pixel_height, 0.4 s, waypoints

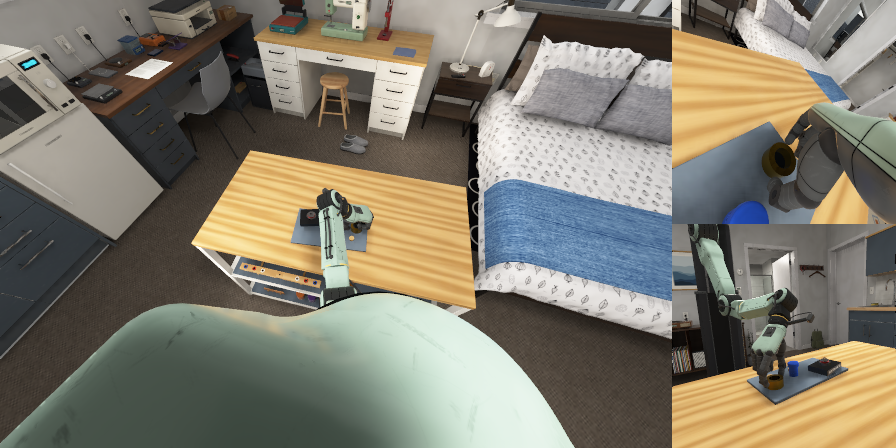R 96 851 530, 1 100 -2, 96 0 28, 41, tips 19 15 141, 20 97 143, 8 52 89, -13 48 79. Camera 884, 1 85 53, 100 -1 0

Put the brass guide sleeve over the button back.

R356226023500500500501t500500500i500500500m500500499r500500500
